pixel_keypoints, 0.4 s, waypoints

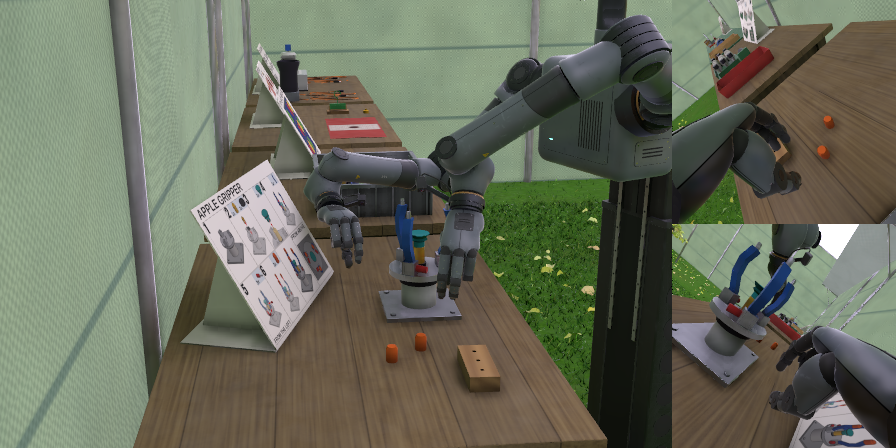R 33 74 1731, 14 97 -22, 20 -24 -95, 16, tips 16 24 123, 26 69 125, 6 44 75, -13 40 66. L 202 109 1468, -7 93 35, 15 -34 93, 42, tips 17 -17 123, 26 -76 124, 6 -76 124, -13 -40 67. Base. Camera 1510, -2 -96 -29

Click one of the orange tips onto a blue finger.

R506470500512553498516548502t500500500i500500500m500500500r500500500 L584541506586623503578645500t500500500i500500500m500500500r500500500 B500500500
